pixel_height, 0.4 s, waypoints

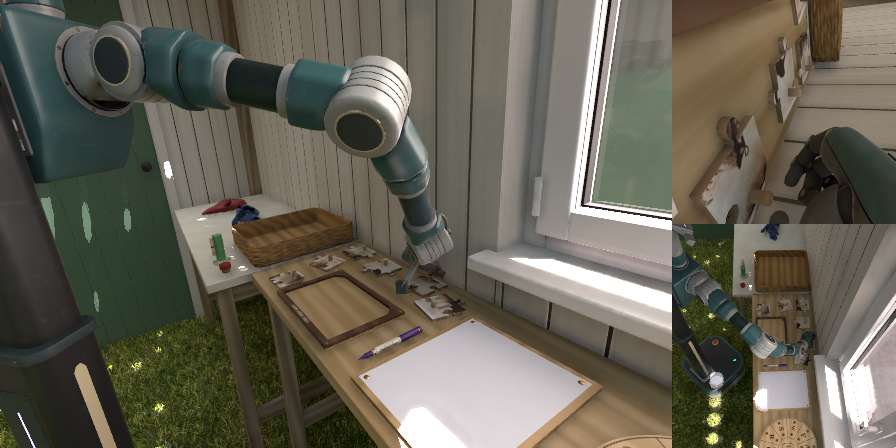R 209 388 774, 59 70 40, -53 -4 85, 13, tips 17 27 107, 17 67 108, 6 43 74, -10 40 67, -22 39 60. Base. Camera 422, -3 30 95, 100 9 0

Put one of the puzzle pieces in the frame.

R431273024500500500501t500501500i500499500r500500500l500500500 B500500500
